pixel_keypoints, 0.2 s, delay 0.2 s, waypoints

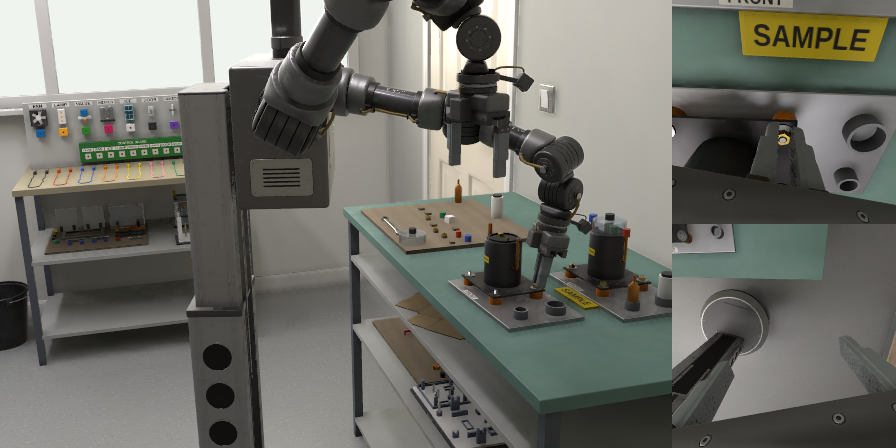R 237 -101 1314, 3 96 28, 47 23 -85, 110. L 455 126 1738, -15 96 25, 9 27 -96, 13. Base. Camera 666, -3 -96 -28

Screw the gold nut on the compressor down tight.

R639303500615400500663419500 L712511488697587501704582494 B500500500
